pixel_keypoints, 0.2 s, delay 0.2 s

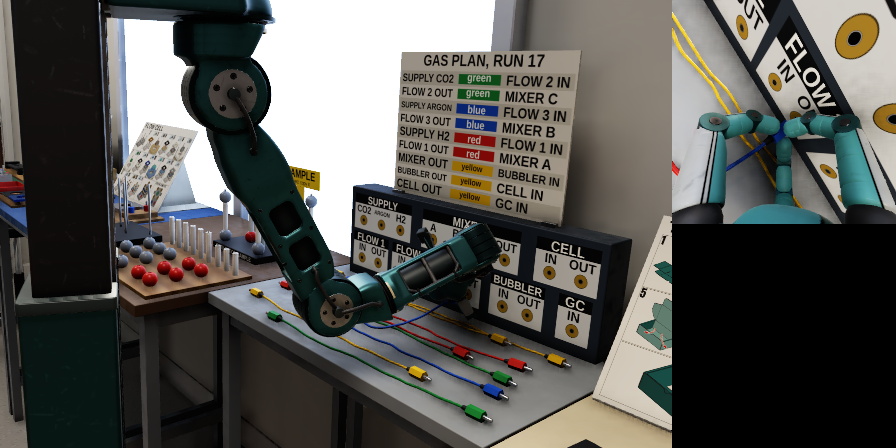R 240 140 1272, 34 43 84, 94 -5 -35, 12, tips 0 -14 136, 8 4 135, -16 10 136. Base. Camera 456, 3 -97 -22

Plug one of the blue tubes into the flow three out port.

R606575504618602502628602504t500506496i500498500m505494495 B500500500
